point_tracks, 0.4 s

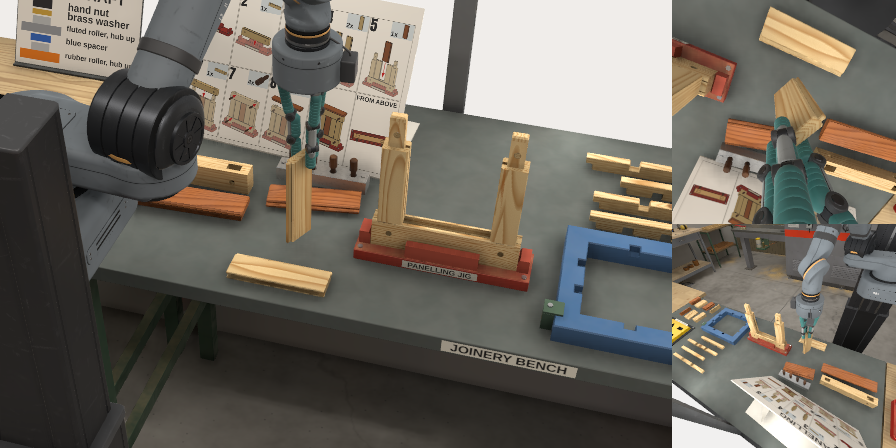R -45 -107 1588, -2 76 65, -63 49 -60, 16. Base. Camera 1914, 3 -77 -64
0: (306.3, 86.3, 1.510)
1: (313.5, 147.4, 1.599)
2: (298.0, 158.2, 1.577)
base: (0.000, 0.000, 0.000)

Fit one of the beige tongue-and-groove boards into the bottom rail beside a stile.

0: (320.2, 76.1, 1.448)
1: (324.1, 143.6, 1.531)
2: (313.4, 148.4, 1.521)
